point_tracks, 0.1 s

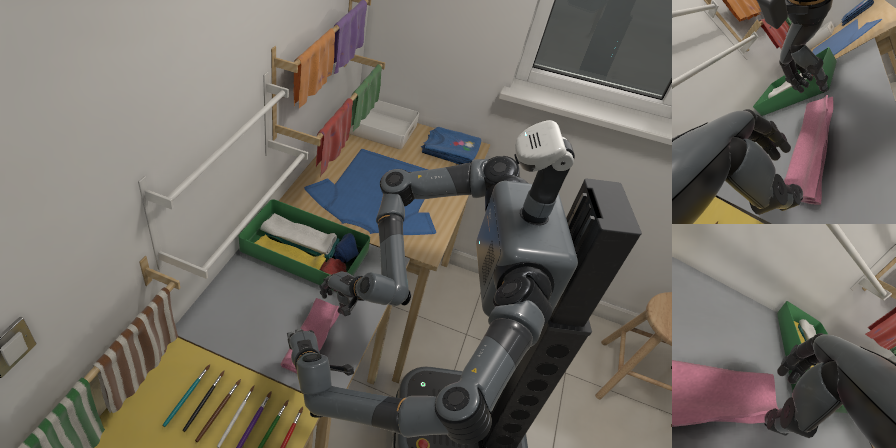R -6 222 1601, -16 63 76, -60 -67 43, 47, tips 16 15 124, 26 78 125, 6 79 125, -15 79 121. L -80 346 1469, -13 53 84, 21 84 -50, 44, tips 17 -17 123, 26 -77 124, 6 -77 124, -15 -77 121. Base. Camera 1346, 7 -73 -68
0: (340.1, 277.0, 1.510)
1: (340.0, 308.8, 1.586)
2: (326.0, 291.9, 1.615)
3: (0.016, 0.015, 0.124)
4: (0.026, 0.078, 0.125)
5: (0.006, 0.079, 0.125)
6: (-0.015, 0.079, 0.121)
10: (308.9, 337.9, 1.368)
11: (307.0, 365.8, 1.453)
12: (302.7, 342.6, 1.485)
13: (0.017, -0.017, 0.123)
14: (0.026, -0.077, 0.124)
15: (0.006, -0.077, 0.124)
16: (-0.015, -0.077, 0.121)
base: (0.000, 0.000, 0.000)

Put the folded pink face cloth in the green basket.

0: (336.5, 275.0, 1.512)
1: (337.3, 308.6, 1.584)
2: (325.3, 290.8, 1.619)
4: (0.026, 0.079, 0.125)
10: (305.3, 336.6, 1.370)
11: (303.9, 365.6, 1.452)
12: (303.0, 342.1, 1.487)
